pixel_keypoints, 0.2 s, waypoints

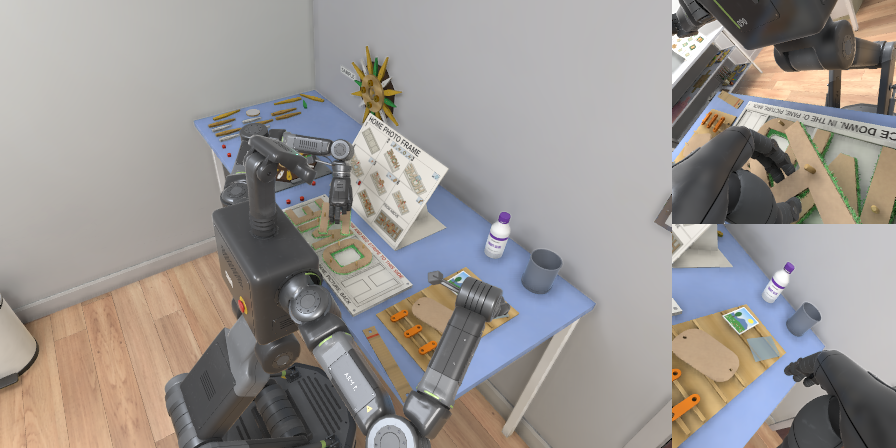R 325 231 1044, 0 76 65, 63 -51 59, 96, tips 15 -12 123, 21 106 124, 4 106 125, -13 107 122, -28 104 102. L -2 -26 1513, -1 75 66, 6 -66 75, 22, tips 15 -29 124, 24 -65 125, 6 -65 125, -10 -43 56, -22 -42 51. Base. Camera 1068, 0 -75 -66

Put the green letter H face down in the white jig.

R648595500626670500648623500t500500500r500500500 L507460472507498470504506478t502485496i499508498m500507497r500500500l500500500
